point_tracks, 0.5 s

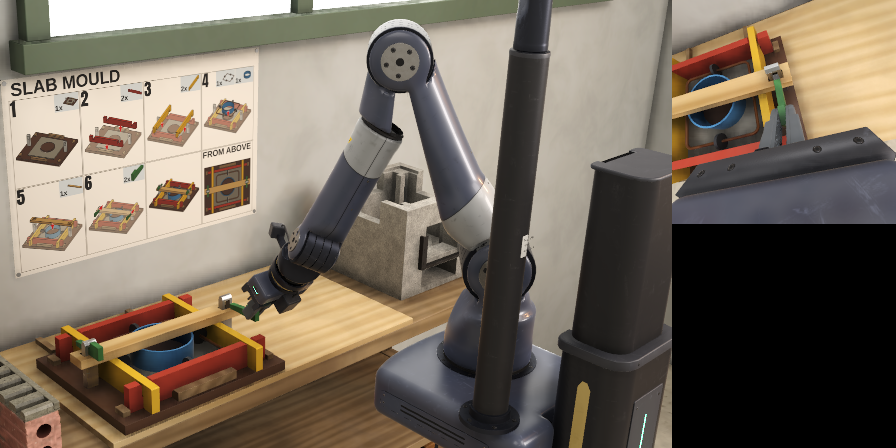R -146 152 1750, -50 51 70, 71 -22 66, 9. Base. Camera 879, 4 -93 -35
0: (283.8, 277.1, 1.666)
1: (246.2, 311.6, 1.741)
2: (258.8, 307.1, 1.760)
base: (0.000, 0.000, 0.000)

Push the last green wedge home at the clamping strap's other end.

0: (277.1, 274.9, 1.674)
1: (242.8, 309.2, 1.752)
2: (251.6, 306.1, 1.765)
